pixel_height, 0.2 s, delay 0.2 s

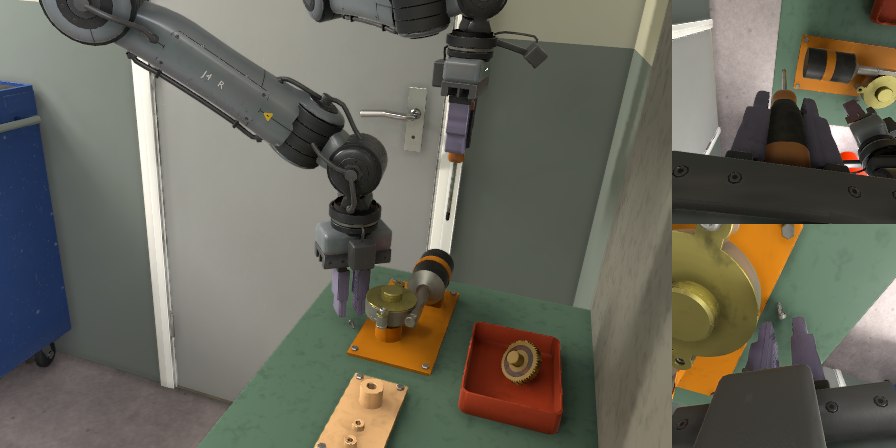R 39 434 719, 0 100 0, -96 0 -29, 17. L 192 222 841, 0 100 1, -40 1 -92, 28. Base. Camera 461, 2 40 92, 100 -5 0

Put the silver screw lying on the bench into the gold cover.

R348311014 L457141239500500500472 B500500500
